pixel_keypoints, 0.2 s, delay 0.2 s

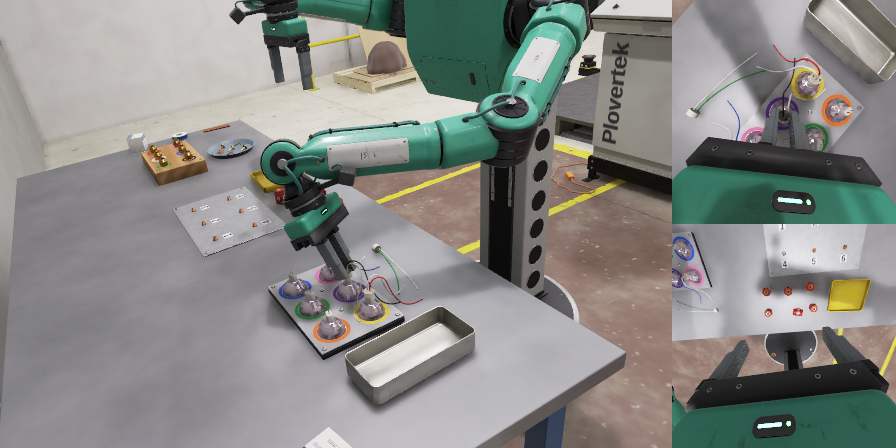R -92 -305 1088, 13 87 47, -56 -33 76, 110. L 14 76 875, 48 85 21, -50 46 -73, 16. Camera 537, -13 -88 -47

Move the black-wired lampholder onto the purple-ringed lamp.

R446195500 L474481504505575511511566497
